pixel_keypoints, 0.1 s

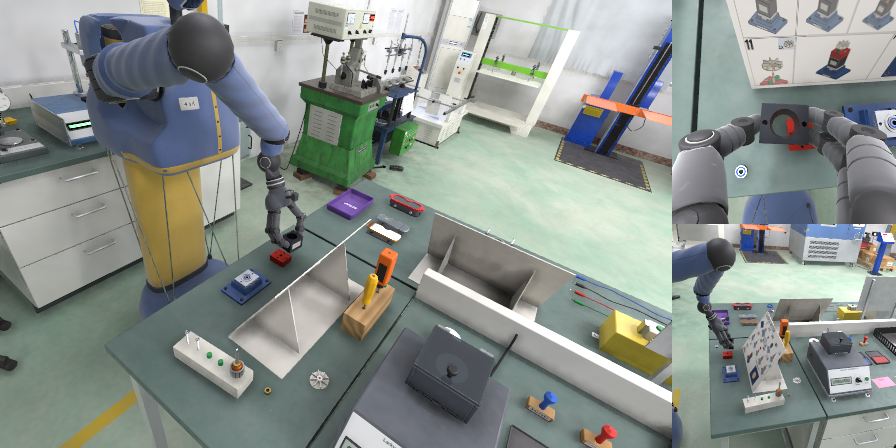R -152 46 1190, 23 94 26, -65 35 -67, 52, tips 0 -37 176, 15 37 178, -15 37 178. Base. Camera 826, 15 -81 -57

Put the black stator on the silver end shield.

R430471464446517463434527469t500530490i500477494m500476494 B500500500
